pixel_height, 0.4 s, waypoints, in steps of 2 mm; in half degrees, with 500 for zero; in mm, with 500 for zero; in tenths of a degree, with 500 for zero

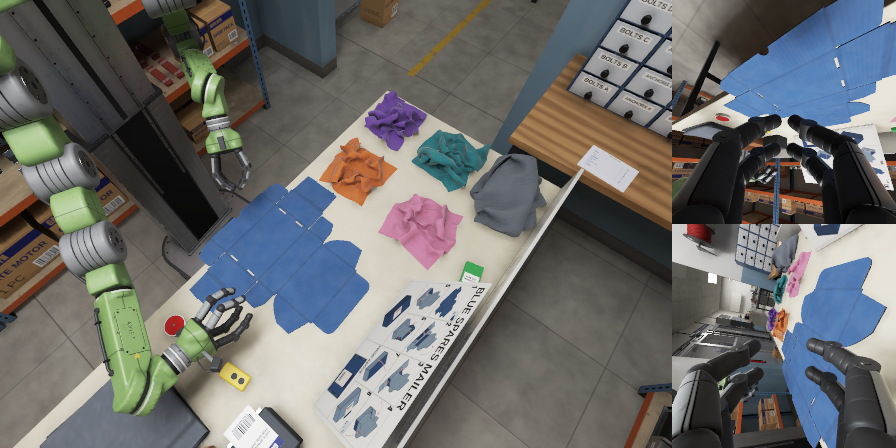R -244 846 220, 63 26 74, 6 93 -37, 50, tips 18 -33 146, 18 33 146, -18 33 146, -18 -33 146. L -292 850 556, 18 71 -68, 97 0 25, 6, tips 18 11 147, 18 -11 147, -18 -11 146, -18 11 146. Base. Camera 1806, -2 89 45, 100 2 0

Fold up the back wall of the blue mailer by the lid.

R244311449500500500501t500500500i500500500m500500500r500500500 L241195447500500500501i500500500m500500500r500500500
